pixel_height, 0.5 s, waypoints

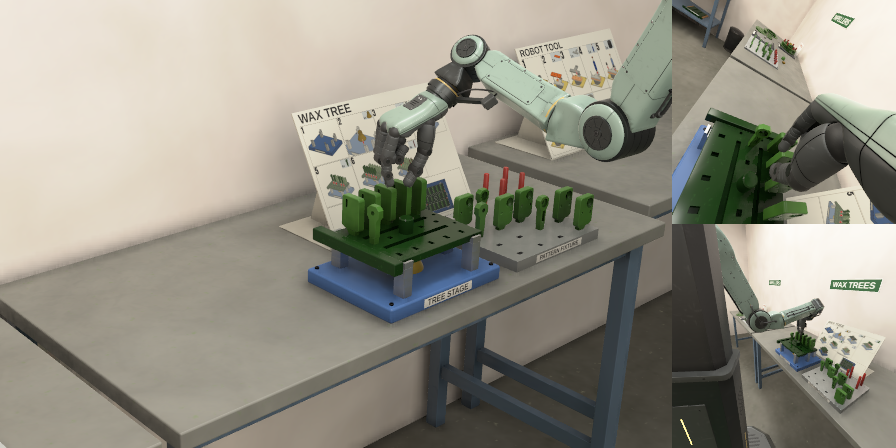R 131 677 1882, -14 99 -6, -90 -15 -41, 10, tips 19 36 149, 21 76 150, 8 52 89, -13 48 80. Base. Camera 863, 1 38 93, 100 -2 0

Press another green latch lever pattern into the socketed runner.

R441162177501564499501t500500500i499500500m500500500r500500500 B500500500
